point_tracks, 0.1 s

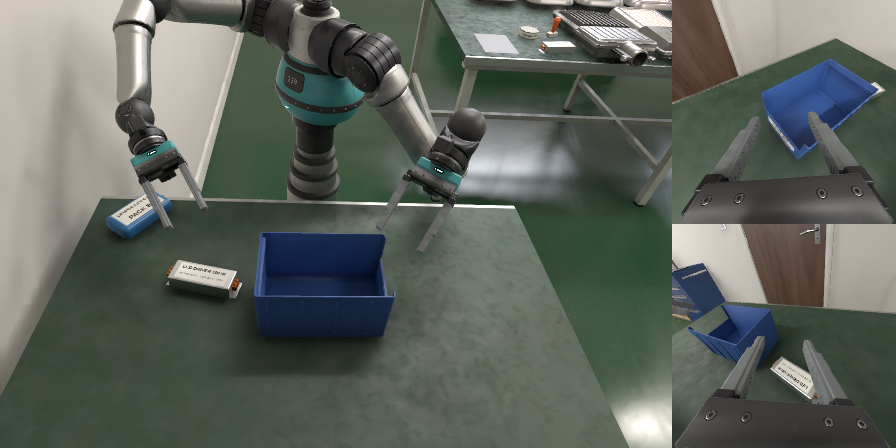R -269 -18 821, 51 81 -29, -86 48 -17, 57. L 116 19 816, -52 85 -9, -83 -49 26, 70. Camera 737, 7 -72 -69
0: (156.6, 160.2, 0.856)
1: (203.1, 202.4, 0.828)
2: (163.5, 223.0, 0.815)
10: (435.3, 176.6, 0.827)
11: (379.0, 221.3, 0.827)
12: (423.7, 246.6, 0.804)

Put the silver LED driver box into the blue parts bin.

0: (141.7, 135.6, 0.824)
1: (186.6, 181.7, 0.793)
2: (141.9, 203.1, 0.790)
10: (413.3, 175.1, 0.811)
11: (353.3, 216.7, 0.828)
12: (393.7, 245.0, 0.794)
